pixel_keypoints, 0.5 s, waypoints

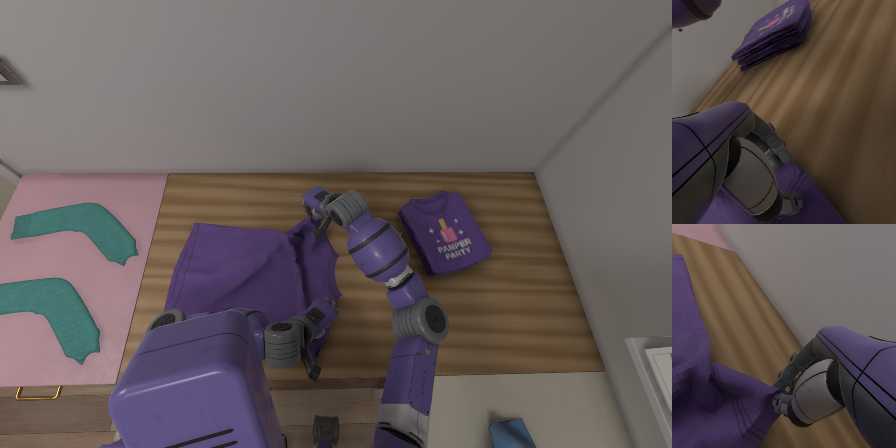R -60 -24 938, -7 41 91, -59 -75 29, 0, tips 17 46 122, 22 60 126, 4 56 125, -13 52 122. L -31 259 855, -2 44 90, -64 69 -35, 34, tips 14 -23 124, 21 -71 125, 4 -72 125, -13 -73 122. Base. Camera 903, 3 -46 -89

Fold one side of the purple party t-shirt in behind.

R479456502t501512495i498486495m500495498r500500500 L487636513481660513493639509t501495499i500500499m500500500r500505500 B500500500
